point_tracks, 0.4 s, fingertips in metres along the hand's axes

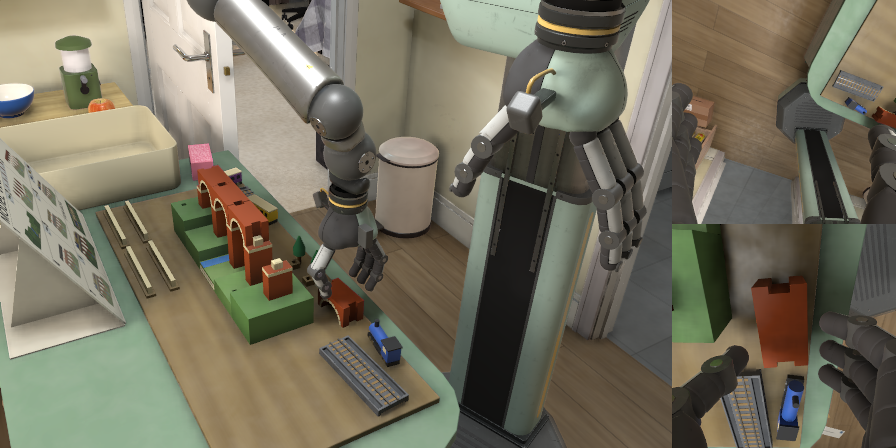R 14 96 1076, -3 85 53, 82 -29 50, 54, tips 0 -37 145, 23 35 147, 0 35 146, -23 35 147. L 176 -13 569, -2 85 53, -76 -36 54, 126, tips 0 76 145, 23 -74 147, 0 -74 147, -23 -74 147. Base. Camera 729, 2 -85 -53
0: (346.2, 219.0, 1.013)
1: (325.1, 288.7, 1.058)
2: (361.7, 273.9, 1.095)
3 thumb: (0.000, -0.037, 0.145)
4 index: (0.023, 0.035, 0.147)
5 middle: (0.000, 0.035, 0.146)
6 ring: (-0.023, 0.035, 0.147)
10: (566.1, 74.0, 0.506)
11: (464.3, 180.8, 0.609)
12: (621.3, 238.7, 0.530)
13 thumb: (0.000, 0.076, 0.145)
14 index: (0.023, -0.074, 0.147)
15 middle: (0.000, -0.074, 0.147)
16 ring: (-0.023, -0.074, 0.147)
base: (0.000, 0.000, 0.000)

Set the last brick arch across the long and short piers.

0: (345.0, 224.1, 1.019)
1: (324.3, 293.6, 1.063)
2: (361.1, 278.5, 1.100)
4 index: (0.023, 0.036, 0.147)
5 middle: (0.000, 0.035, 0.147)
10: (566.2, 74.1, 0.506)
11: (464.4, 180.8, 0.609)
12: (621.4, 238.7, 0.530)
